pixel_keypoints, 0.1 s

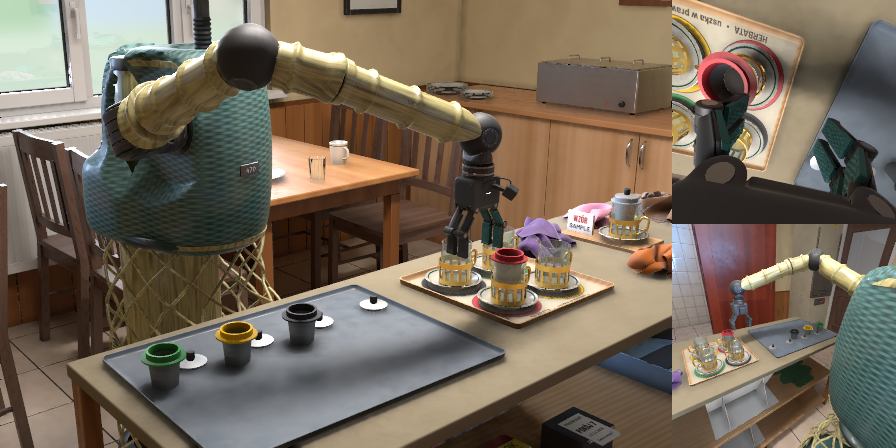R 284 46 1677, 1 96 28, -78 18 -60, 92. Base. Camera 669, -1 -96 -29

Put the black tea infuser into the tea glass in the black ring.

R610456485627534486588550485 B500500500
